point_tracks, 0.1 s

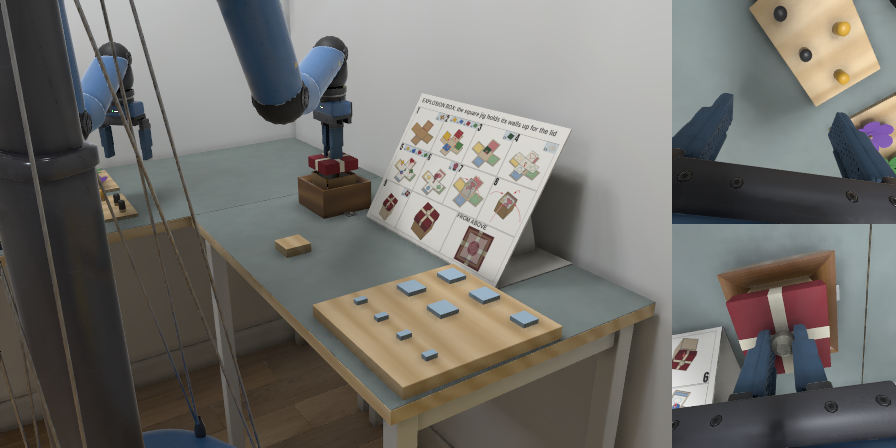R -7 -167 1491, 3 93 37, -49 -31 81, 21. L -503 -172 1555, 3 93 37, -96 -8 27, 94. Base. Camera 533, -3 -93 -37
0: (330.5, 99.5, 1.446)
1: (336.4, 153.1, 1.474)
2: (327.8, 149.2, 1.507)
10: (119.6, 102.7, 1.510)
11: (107.0, 151.0, 1.570)
12: (148.0, 153.2, 1.539)
base: (0.000, 0.000, 0.000)

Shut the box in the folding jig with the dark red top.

0: (330.8, 101.1, 1.448)
1: (336.2, 154.3, 1.478)
2: (328.6, 150.9, 1.507)
10: (119.7, 102.7, 1.511)
11: (107.1, 151.0, 1.571)
12: (148.0, 153.2, 1.540)
